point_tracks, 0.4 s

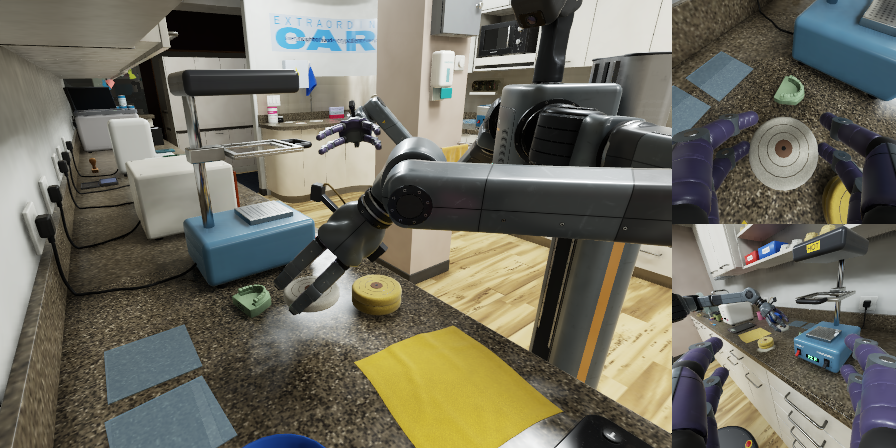R 39 -249 1080, -19 48 -86, -97 3 23, 151, tips 22 -87 176, 22 87 176, -22 87 176, -22 -87 176. L -53 95 609, -59 61 52, 40 -33 85, 77, tips 22 54 176, 22 -42 175, -22 -55 176, -22 55 176. Camera 395, -2 -93 -36
0: (353.7, 130.3, 1.183)
1: (376.4, 138.1, 1.061)
2: (320.7, 143.1, 1.100)
3: (0.022, -0.087, 0.176)
4: (0.022, 0.087, 0.176)
5: (-0.022, 0.087, 0.176)
6: (-0.022, -0.087, 0.176)
10: (347.0, 236.8, 0.547)
11: (316.6, 266.4, 0.650)
12: (289.2, 292.8, 0.568)
13: (0.022, 0.054, 0.176)
14: (0.022, -0.042, 0.175)
15: (-0.022, -0.055, 0.176)
16: (-0.022, 0.055, 0.176)

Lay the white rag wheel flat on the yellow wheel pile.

10: (350.3, 236.1, 0.549)
11: (320.1, 265.6, 0.654)
12: (293.1, 292.1, 0.571)
15: (-0.022, -0.044, 0.175)
16: (-0.022, 0.044, 0.175)
